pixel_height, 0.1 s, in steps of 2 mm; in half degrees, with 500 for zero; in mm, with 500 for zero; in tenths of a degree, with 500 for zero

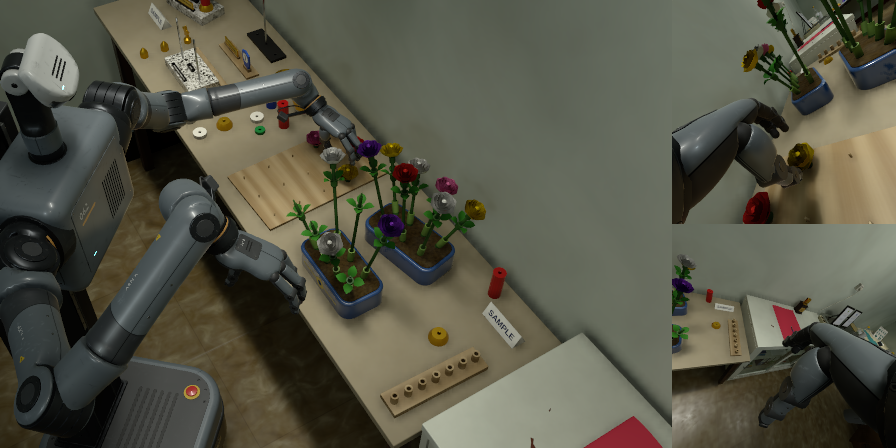R -108 1073 790, 0 100 0, 98 0 -19, 96, tips 17 -13 122, 29 106 123, 6 107 125, -18 107 121. L 33 1481 1521, 26 95 -19, -77 32 55, 60, tips 17 -8 123, 27 -85 125, 6 -85 124, -13 -40 66. Base. Camera 2333, 1 76 65, 100 -1 0

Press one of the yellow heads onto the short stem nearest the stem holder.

R264285630 L342155426500500500501t500501500i500499499m500500500r500500500 B500500500
